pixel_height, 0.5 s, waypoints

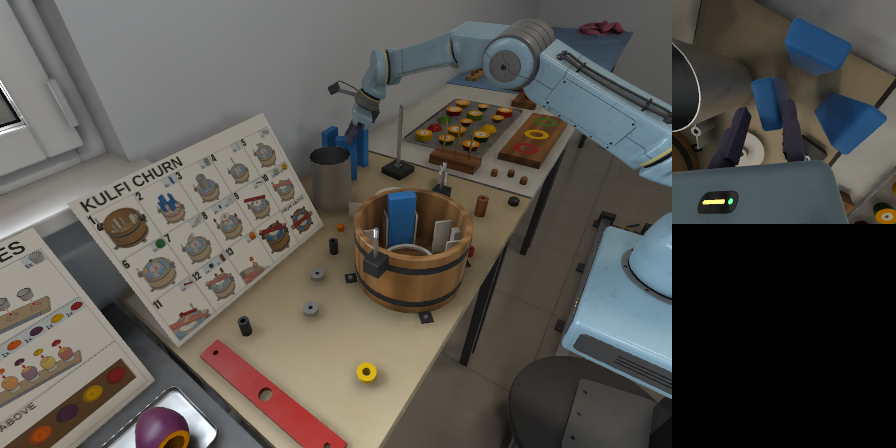R 11 426 943, -50 87 -1, 1 1 100, 39. Base. Camera 564, -4 62 78, 100 6 0

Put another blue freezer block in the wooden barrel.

R346137126500500500500
